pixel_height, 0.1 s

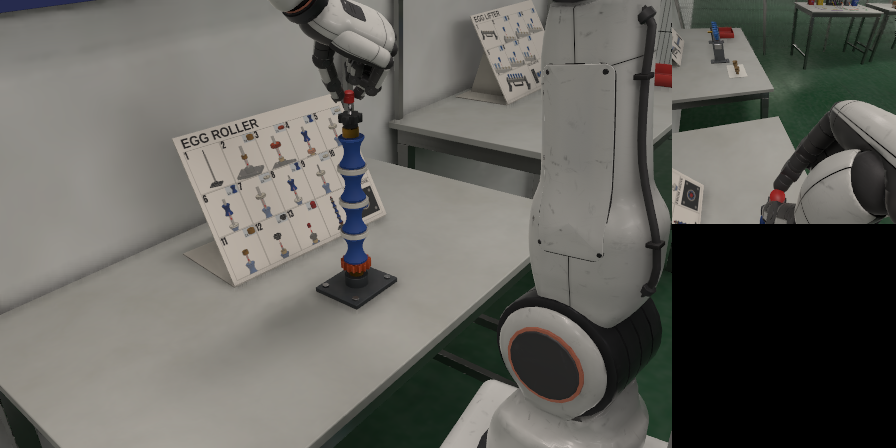R 9 245 972, -11 87 48, 98 0 22, 3, tips 22 49 176, 22 83 178, 10 64 89, -14 61 80, -31 59 73. Base. Camera 617, -2 44 90, 100 5 0

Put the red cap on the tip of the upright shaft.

R348093366500500500497t501506498i501494498m500500500r500500499l500500500 B500500500
